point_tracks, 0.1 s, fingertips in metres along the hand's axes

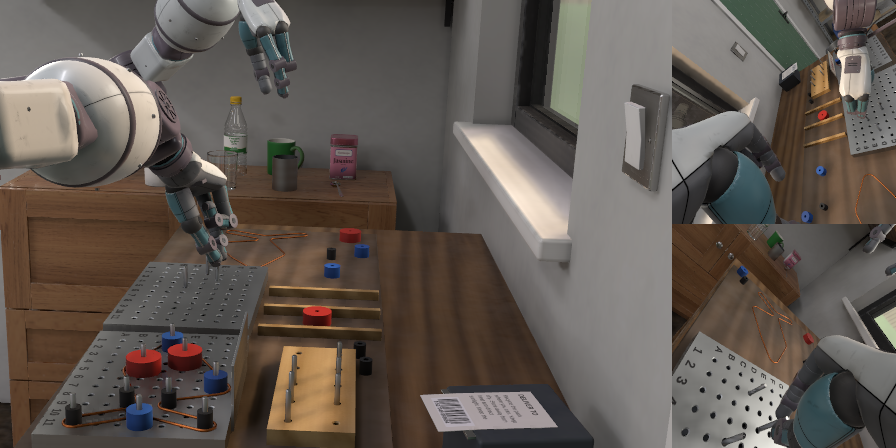R -176 40 1332, 28 93 23, 32 -31 89, 0, tips 22 48 153, 25 70 155, 9 55 78. L -107 -238 1540, 16 94 31, -45 -21 87, 33, tips 21 -21 153, 22 -95 155, 8 -54 93. Camera 463, 4 -97 -25
0: (190.4, 173.4, 1.305)
1: (213.1, 252.4, 1.323)
2: (219.1, 247.8, 1.341)
3 thumb: (0.022, 0.048, 0.153)
4 index: (0.025, 0.070, 0.155)
5 middle: (0.009, 0.055, 0.078)
10: (259.7, 12.9, 1.503)
11: (266.7, 82.6, 1.563)
12: (278.7, 84.9, 1.517)
13 thumb: (0.021, -0.021, 0.153)
14 index: (0.022, -0.095, 0.155)
15 middle: (0.008, -0.054, 0.093)

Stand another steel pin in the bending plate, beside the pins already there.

0: (190.2, 178.4, 1.306)
1: (212.9, 257.2, 1.324)
2: (218.8, 252.6, 1.342)
3 thumb: (0.023, 0.054, 0.151)
4 index: (0.025, 0.065, 0.153)
5 middle: (0.009, 0.055, 0.079)
10: (259.7, 12.9, 1.503)
11: (266.6, 82.6, 1.563)
12: (278.7, 84.9, 1.517)
13 thumb: (0.021, -0.021, 0.154)
